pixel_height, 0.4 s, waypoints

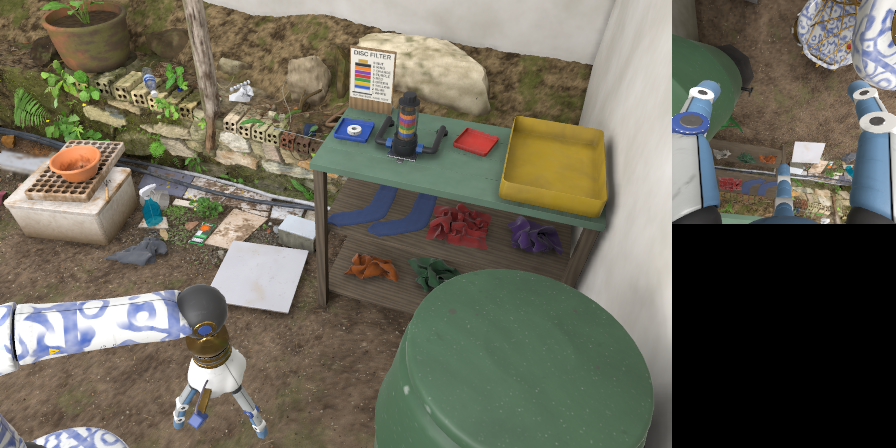R -189 817 455, 0 100 0, -80 0 60, 142, tips 0 -82 147, 71 41 147, -71 41 147. Base. Camera 1041, 0 66 75, 100 0 0

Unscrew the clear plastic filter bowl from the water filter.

R190386224500550499500
